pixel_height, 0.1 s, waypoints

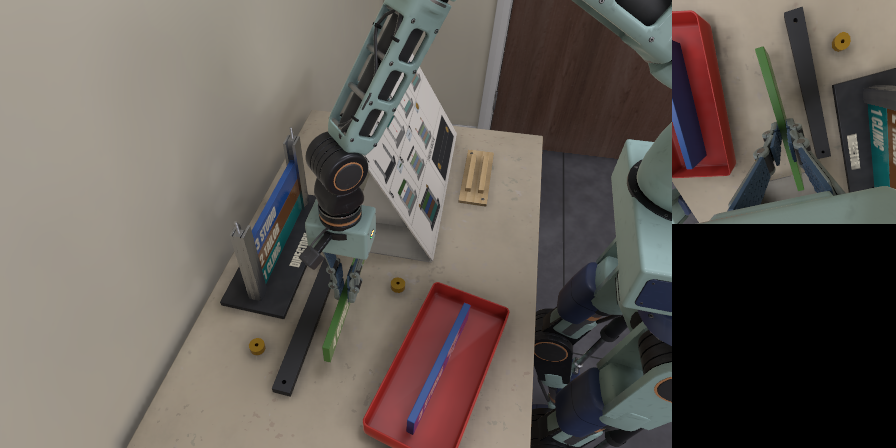R -31 733 545, -1 100 -1, -96 0 29, 11. Base. Camera 812, -5 72 69, 100 7 0

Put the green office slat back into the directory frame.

R329251172501500500489 B500500500
